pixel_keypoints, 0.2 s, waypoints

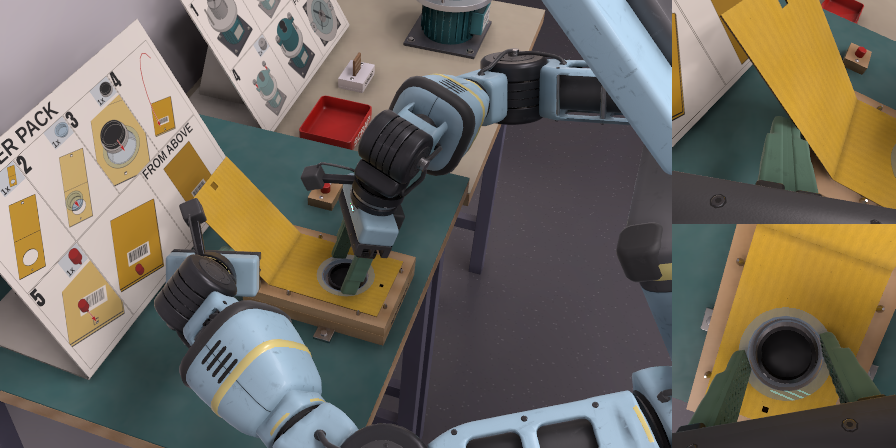R 13 60 1207, -29 74 61, -18 -66 73, 60. L -146 42 1191, 5 -18 98, 100 3 -4, 0. Base. Camera 920, 0 -73 -68

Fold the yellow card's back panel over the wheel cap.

R536466502514597502503536502 L389566482412535484397534484 B500500500
